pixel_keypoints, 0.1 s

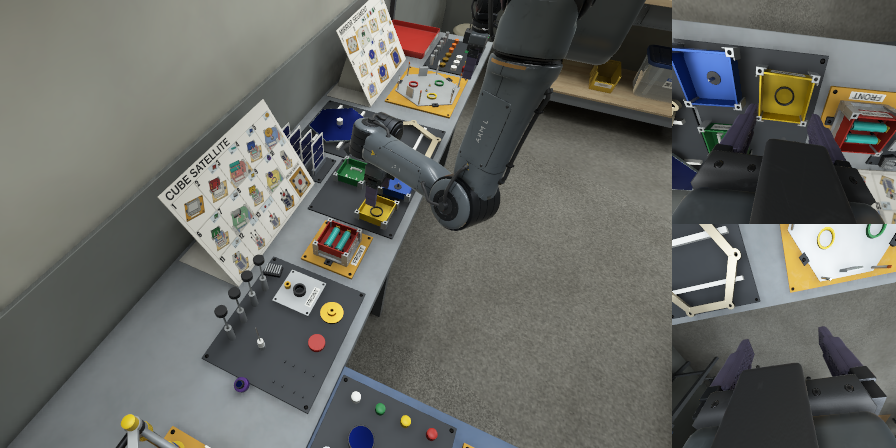R 444 -514 1288, -1 65 76, 43 -69 59, 94. L 116 -89 1092, -1 65 76, -50 65 -56, 73. Base. Camera 862, 0 -65 -76

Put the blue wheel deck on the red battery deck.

R643210500 L551393522534453526559430515 B500500500
